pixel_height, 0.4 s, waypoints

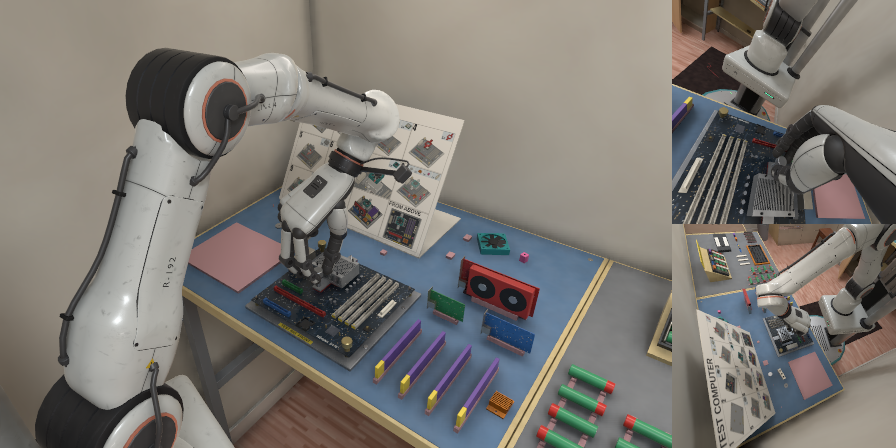R -55 593 733, 0 100 0, -84 0 -55, 12, tips 22 50 177, 34 82 178, 8 83 178, -14 61 80, -31 60 72. Base. Camera 667, -2 56 83, 100 4 0

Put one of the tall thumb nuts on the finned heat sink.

R317266077500407499509t500496500i500503500m500505500r500500500l501500500 B500500500
